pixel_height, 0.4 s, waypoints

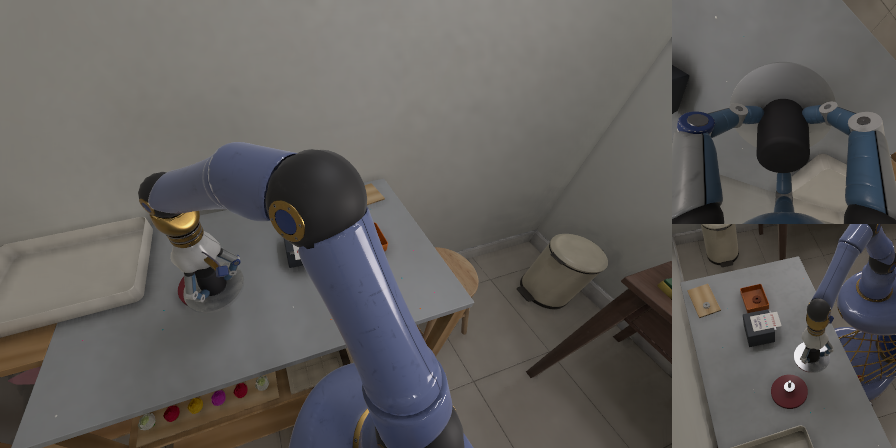R -280 556 371, 0 100 0, -93 0 -37, 49, tips 0 -33 139, 27 15 139, -29 17 139. Base. Camera 698, 0 71 71, 100 0 0

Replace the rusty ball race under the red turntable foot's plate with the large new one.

R191258142500500500486t500519491i475488487m525484486 B500500500
